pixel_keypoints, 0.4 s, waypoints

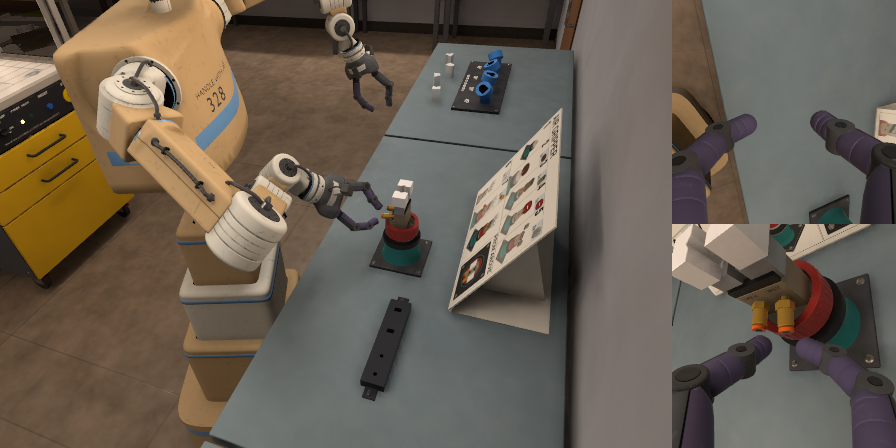R 84 -24 1041, 82 30 48, -25 95 -17, 17, tips 0 -17 146, 0 17 146. L 120 -332 1317, 47 70 54, 81 -10 -58, 40, tips 0 28 146, 0 -28 147. Base. Camera 780, -7 -76 -64

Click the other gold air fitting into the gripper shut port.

R492455500539473499536491500t500505500i500496500 L523263500552316498532325502i500500500 B500500500
